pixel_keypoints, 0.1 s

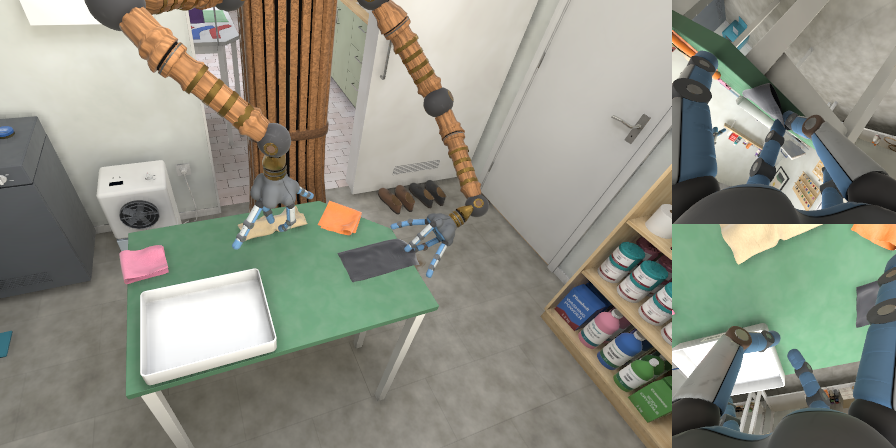R -176 -5 1118, -9 70 71, 76 51 -40, 23, tips 0 -21 179, 146 0 158, 0 21 179, -146 0 158. L 270 90 1376, -83 55 5, 37 49 79, 0, tips 0 10 182, 119 0 176, 0 -7 183, -123 0 175. Base. Camera 1860, 9 -70 -70

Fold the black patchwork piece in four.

R439450500434490502446503498t500500500i500500499m500501499r500500500 L602505496574535498573532498t500478486i497500502m499531481r494500496 B500500500
